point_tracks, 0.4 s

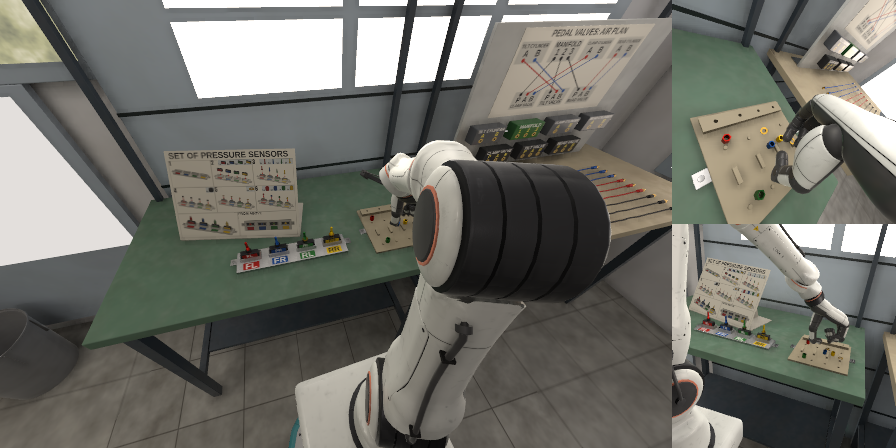R 227 -17 839, -1 71 71, 66 -53 53, 9, tips 24 45 155, 25 89 157, 9 62 105, -14 57 94, -31 56 85. Base. Camera 1492, 0 -72 -70
0: (407.2, 190.7, 0.755)
1: (397.6, 220.3, 0.832)
2: (401.8, 216.0, 0.847)
3: (0.024, 0.045, 0.155)
4: (0.025, 0.089, 0.157)
5: (0.009, 0.062, 0.105)
6: (-0.014, 0.057, 0.094)
7: (-0.031, 0.056, 0.085)
base: (0.000, 0.000, 0.000)

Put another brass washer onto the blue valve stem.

0: (421.1, 192.1, 0.775)
1: (410.1, 220.2, 0.855)
2: (415.8, 217.2, 0.866)
4: (0.025, 0.088, 0.157)
7: (-0.030, 0.056, 0.084)
